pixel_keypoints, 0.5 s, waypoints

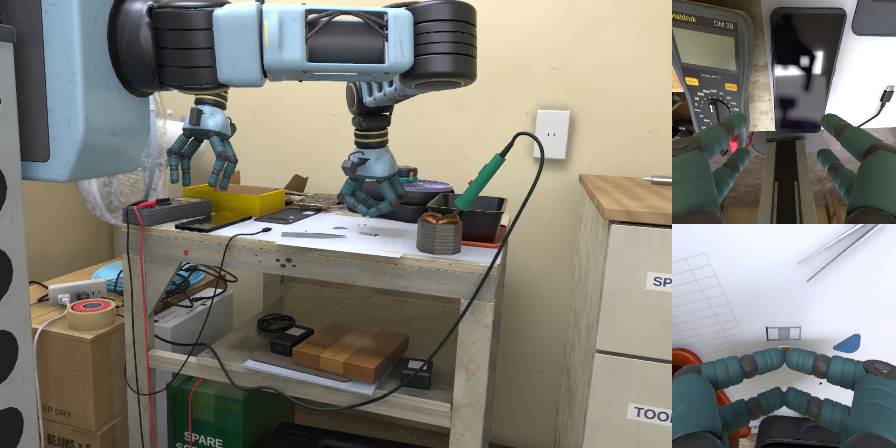R 69 -11 1060, 5 94 34, -85 -13 50, 0, tips 19 -7 110, 19 8 109, -19 6 109, -19 -6 109. L -252 -83 1076, -13 99 -4, 93 11 -36, 64, tips 19 40 131, 19 -40 132, -19 -40 132, -19 40 131. Base. Camera 841, 3 -98 -19

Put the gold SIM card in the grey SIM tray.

R537402512541500502532498502t500502499i500497498m500498499r500502499 L373337500384435499344430501t500501500i500500500m500500500r500501500 B500500500
